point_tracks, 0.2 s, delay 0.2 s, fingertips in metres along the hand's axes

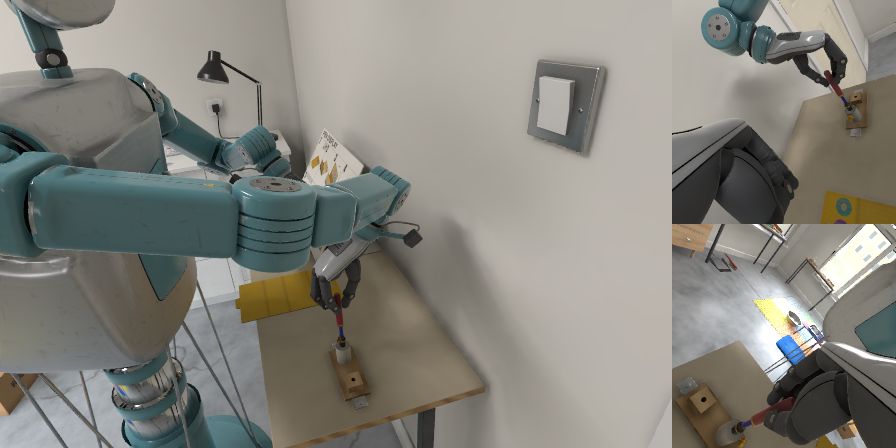R 4 145 716, 4 87 49, -90 25 -37, 5, tips 16 34 124, 24 53 125, 6 56 125. L -63 16 891, 15 89 43, -87 -9 48, 0, tips 21 -44 80, 17 -48 124, 6 -44 74. Base. Camera 1353, -8 -88 -47
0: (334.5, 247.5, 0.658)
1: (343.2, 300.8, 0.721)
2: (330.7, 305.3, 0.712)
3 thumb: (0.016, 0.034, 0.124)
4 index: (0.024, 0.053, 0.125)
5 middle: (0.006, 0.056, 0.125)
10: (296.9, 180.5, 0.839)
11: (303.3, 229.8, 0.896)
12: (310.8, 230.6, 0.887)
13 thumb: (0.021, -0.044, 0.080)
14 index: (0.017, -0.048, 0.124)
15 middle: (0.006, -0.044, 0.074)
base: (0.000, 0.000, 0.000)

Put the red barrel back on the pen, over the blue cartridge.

0: (334.8, 250.0, 0.660)
1: (342.1, 303.4, 0.722)
2: (332.3, 307.0, 0.715)
3 thumb: (0.017, 0.040, 0.122)
4 index: (0.023, 0.050, 0.124)
5 middle: (0.006, 0.052, 0.123)
10: (296.9, 180.5, 0.839)
11: (303.3, 229.8, 0.896)
12: (310.7, 230.6, 0.887)
14 index: (0.017, -0.048, 0.125)
